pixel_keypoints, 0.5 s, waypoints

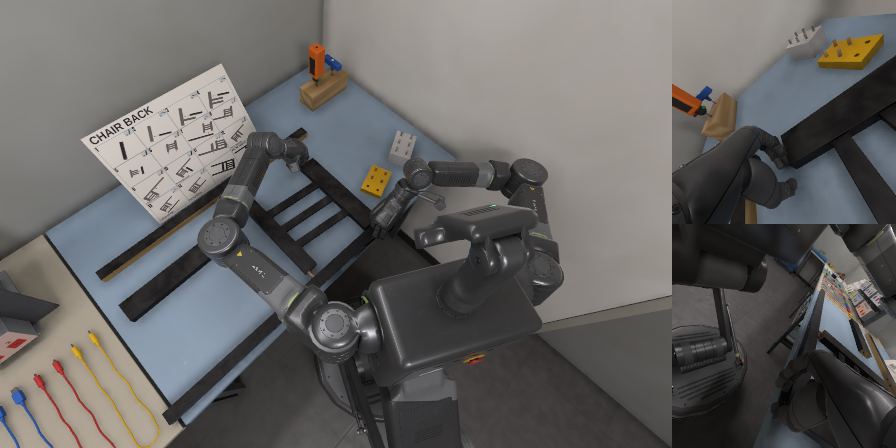R 153 22 1011, -6 44 90, -68 64 -35, 20, tips 15 29 125, 24 64 126, 9 65 125, -10 40 66, -21 39 59. L -132 -198 1091, -7 41 91, -68 65 -35, 19, tips 15 -29 124, 22 -64 125, 6 -64 125, -10 -40 66, -22 -39 60. Base. Camera 930, 7 -42 -90

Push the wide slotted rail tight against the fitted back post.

R552478504547500503541509506t500500500i500500499m494496501r500501500l500500501 L464384499462422500468414497t500500500i505501500m500500500r500500501l500500501 B500500500
